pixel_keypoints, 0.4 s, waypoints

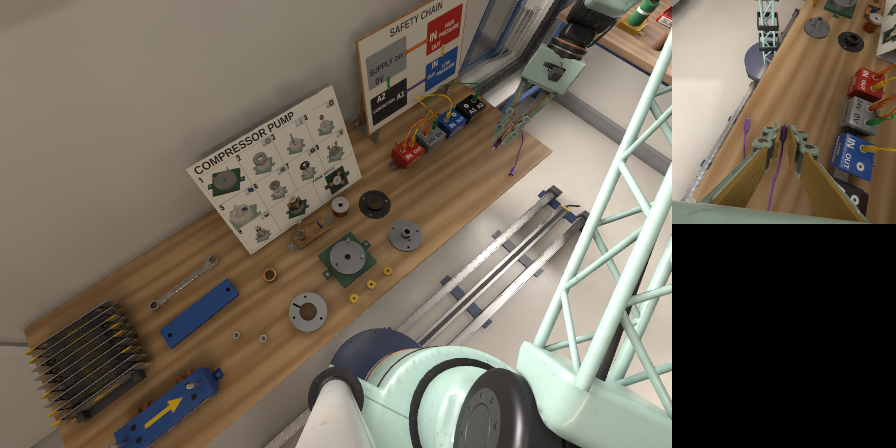R 514 -271 932, -27 68 68, -81 -54 22, 12. Base. Camera 840, 0 -40 -92

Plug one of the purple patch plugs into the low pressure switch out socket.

R673294451656347483650345479 B500500500
